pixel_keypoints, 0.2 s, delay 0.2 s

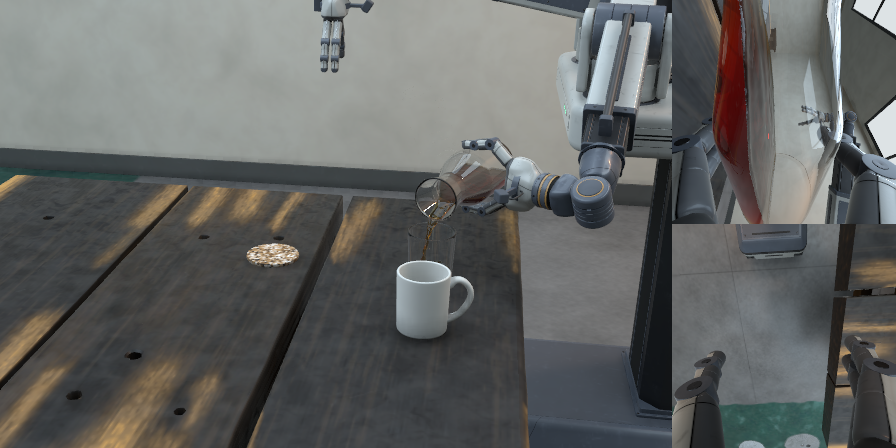R -1 -365 2011, 0 93 38, -17 37 -91, 126, tips 0 -75 146, 12 74 147, -12 74 147. L 236 -94 1635, -74 -24 63, 1 -94 -35, 86, tips 0 47 145, 12 -55 146, -12 -57 146. Camera 1466, 0 -93 -38

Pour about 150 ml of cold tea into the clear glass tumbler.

R498169500504242500493262500 L688439499632379500628452498t500477497i500523500m500527499
